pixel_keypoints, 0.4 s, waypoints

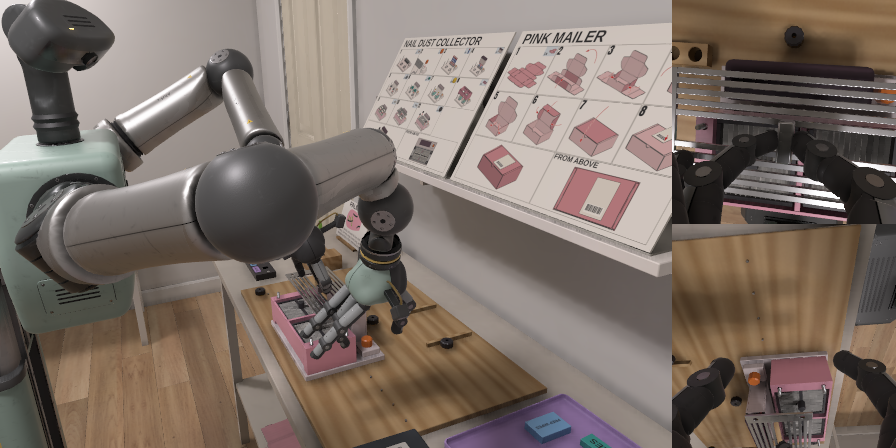R 57 174 841, -5 84 53, -93 16 -34, 74, tips 0 -47 145, 23 102 129, 0 45 146, -23 102 129. L -28 126 1098, 30 80 52, 39 40 -83, 6, tips 0 13 144, 23 -89 140, 0 -10 146, -23 -78 145. Base. Camera 614, -4 -95 -32

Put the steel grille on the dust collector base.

R541572500561649501506670499t500500500i500499501m500500500r500500500 L452540481474610485471602480t500480490i500500500m500528483r500500500
